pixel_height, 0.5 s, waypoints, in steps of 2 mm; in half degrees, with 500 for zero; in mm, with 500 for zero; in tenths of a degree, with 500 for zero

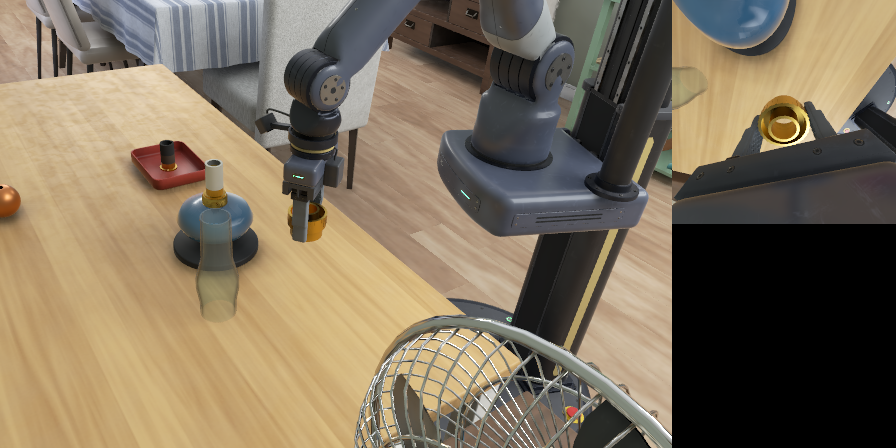R -3 504 771, 0 100 0, 28 0 96, 58. Base. Camera 1346, 4 55 84, 100 -8 0

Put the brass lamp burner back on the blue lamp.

R255144478500500500492
